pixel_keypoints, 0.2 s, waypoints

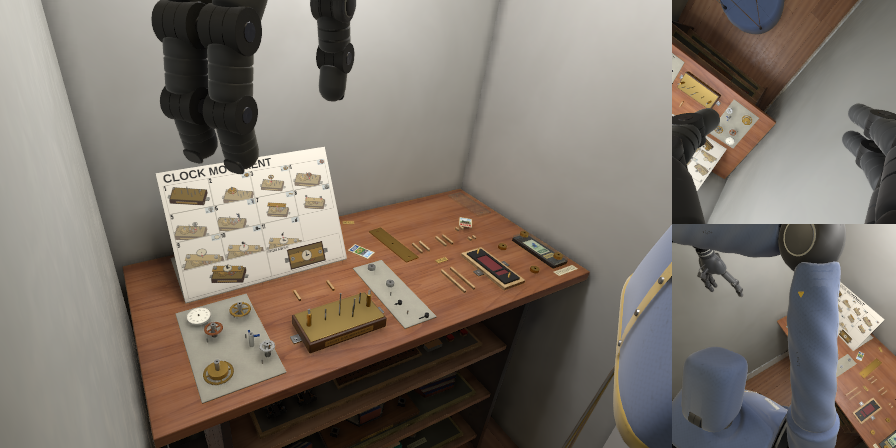R -36 -89 321, -3 85 53, -44 46 -77, 128, tips 0 -77 177, 15 74 178, -15 74 178. Base. Camera 1630, 4 -85 -53

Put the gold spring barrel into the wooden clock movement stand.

R420148698463351629384433704t500506500i500488500m500488500 B500500500
